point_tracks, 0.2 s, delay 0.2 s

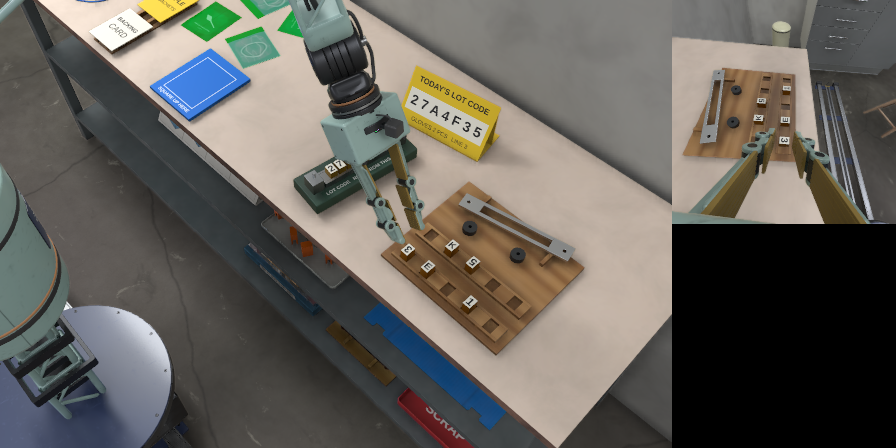R 125 0 1297, 37 82 43, -78 53 -34, 35. Base. Camera 1986, -3 -57 -82
0: (380.8, 166.6, 1.245)
1: (414.2, 214.9, 1.306)
2: (392.0, 230.7, 1.287)
base: (0.000, 0.000, 0.000)

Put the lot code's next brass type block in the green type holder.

0: (382.0, 181.7, 1.255)
1: (414.8, 226.7, 1.322)
2: (394.1, 243.7, 1.302)
